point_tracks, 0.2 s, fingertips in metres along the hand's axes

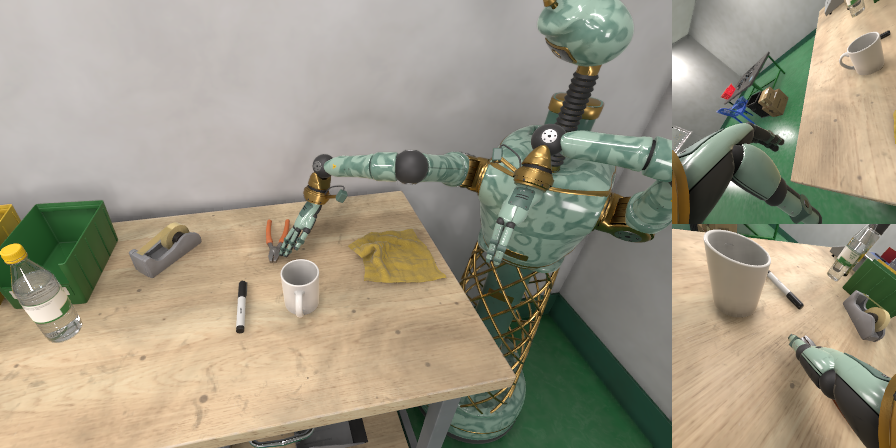R -51 50 991, 33 79 52, -89 45 -11, 23, tips 46 87 62, 22 118 84, 3 128 87. L 308 37 735, -1 79 62, 55 -51 66, 81, tips 13 10 103, 18 -89 104, 3 -89 105. Camera 1495, 1 -79 -62
0: (296.8, 204.5, 0.929)
1: (322.5, 239.0, 0.994)
2: (307.2, 246.7, 0.989)
3 thumb: (0.046, 0.087, 0.062)
4 index: (0.022, 0.118, 0.084)
5 middle: (0.003, 0.128, 0.087)
10: (517.6, 188.9, 0.661)
11: (505.8, 228.5, 0.768)
12: (491.3, 257.8, 0.702)
13 thumb: (0.013, 0.010, 0.103)
14 index: (0.018, -0.089, 0.104)
15 middle: (0.003, -0.089, 0.105)

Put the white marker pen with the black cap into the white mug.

0: (290.8, 199.4, 0.915)
1: (317.2, 235.0, 0.979)
2: (301.4, 242.8, 0.974)
3 thumb: (0.047, 0.087, 0.062)
4 index: (0.022, 0.121, 0.081)
5 middle: (0.004, 0.129, 0.086)
10: (517.5, 189.0, 0.661)
11: (505.6, 228.5, 0.768)
12: (491.1, 257.9, 0.702)
